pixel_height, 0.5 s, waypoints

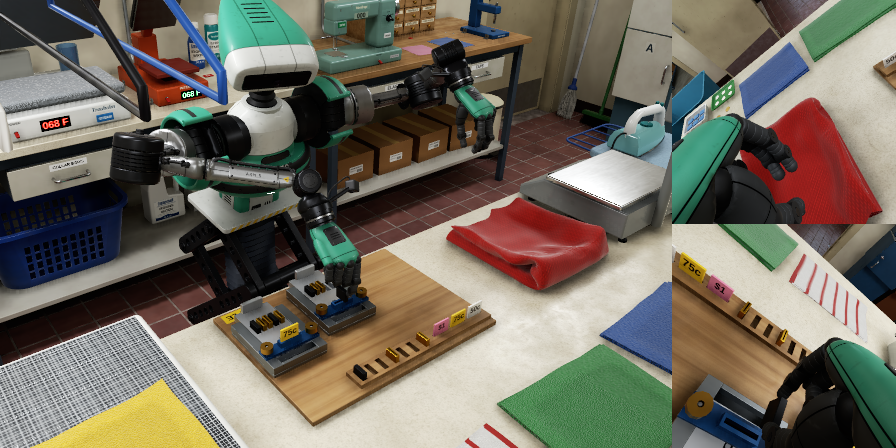R 28 767 1094, 1 100 0, 60 0 -80, 14, tips 16 27 124, 16 66 125, 6 45 63, -10 42 56, -22 42 51. L 334 607 1464, 1 100 -1, -67 1 74, 24, tips 15 -28 124, 24 -66 125, 7 -66 125, -10 -40 66, -22 -39 60. Base. Camera 870, 1 49 87, 100 -2 0

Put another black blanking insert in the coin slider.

R326267088501498500486t501513497i501489497m500499501r500500500l500500500 L469144264500500500500t500500500i500499500r500500500l500500500 B500500500
